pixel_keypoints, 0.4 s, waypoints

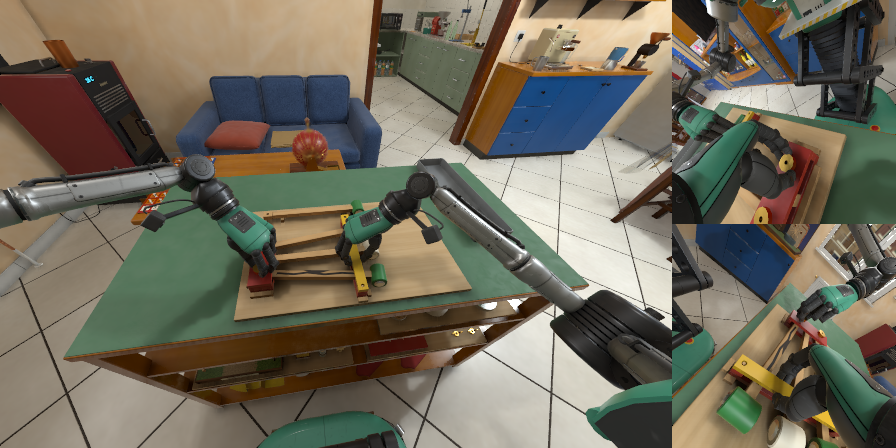R 49 82 532, -7 71 70, -99 5 -15, 18, tips 15 32 124, 23 64 125, 7 64 126, -10 43 56, -22 42 51. L -173 94 496, 0 72 69, -88 -33 35, 20, tips 14 -30 124, 24 -65 125, 6 -65 125, -10 -40 64, -21 -39 57. Base. Head -8 37. Camera 485, 2 -71 -71

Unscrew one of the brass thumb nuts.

R528497500524550499515551503t502511497i499493498m500495499r500500500l500500500 L404507492416565480427560518t502486496i499507498m499507498r500500496l501499496 B500500500
